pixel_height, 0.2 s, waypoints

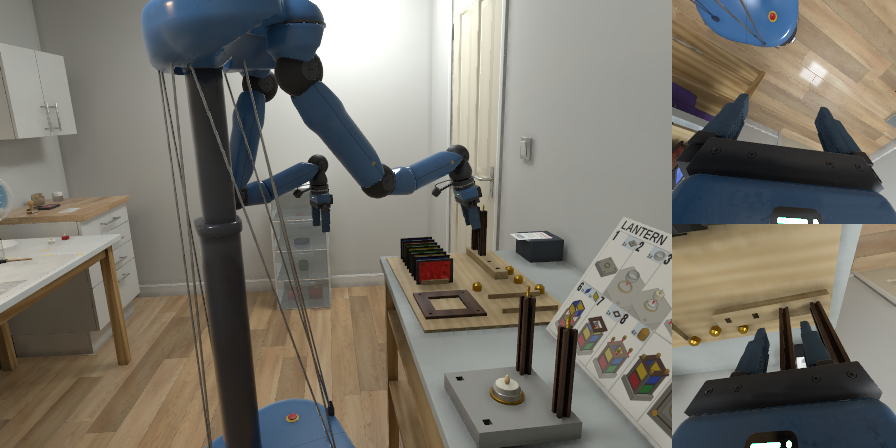R 426 367 1419, 25 97 1, -6 0 100, 45. L -73 402 1611, 0 100 0, -36 0 93, 94. Base. Camera 512, -1 24 97, 100 5 0

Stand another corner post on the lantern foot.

R476222143500500500500 L320225110 B500500500
